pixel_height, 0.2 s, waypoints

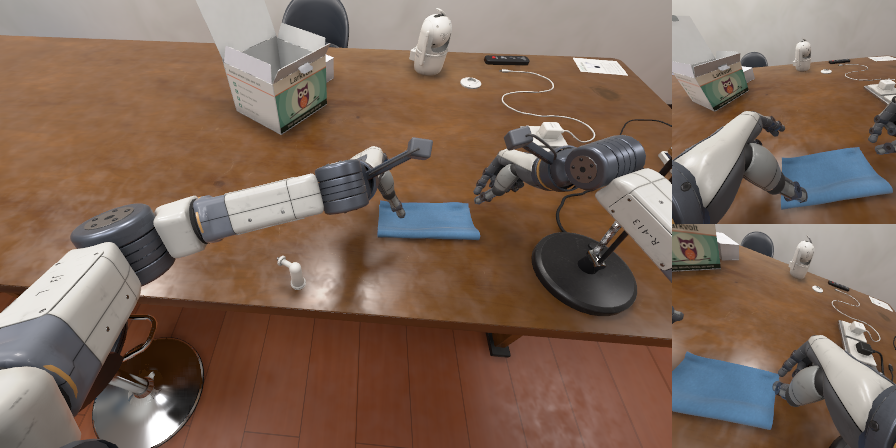R 283 441 417, -32 94 6, 20 1 98, 1, tips 15 35 124, 16 58 125, 6 44 74, -10 40 66, -22 39 60. L 105 417 410, 52 83 18, 16 11 -98, 93, tips 15 8 124, 21 -100 125, 5 -100 126, -10 -40 66, -22 -39 59. Camera 514, 0 79 61, 100 0 0

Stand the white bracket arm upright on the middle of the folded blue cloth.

Rt500500500i500500500m500500499r500500500l501501500 L391187097500500500503t500504499i502496499m502493499r500500500l500500499
